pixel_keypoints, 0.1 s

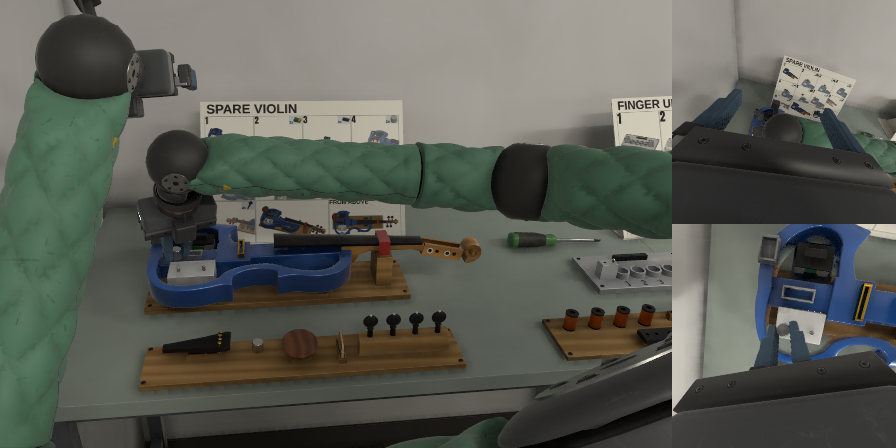R -263 42 1020, -21 62 76, 88 -22 42, 16. L -243 -175 780, -7 -13 99, 99 -9 6, 110. Base. Camera 1503, 1 -88 -47

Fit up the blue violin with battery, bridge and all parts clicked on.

R343472503336543506348539499 L280276500359286500255297500
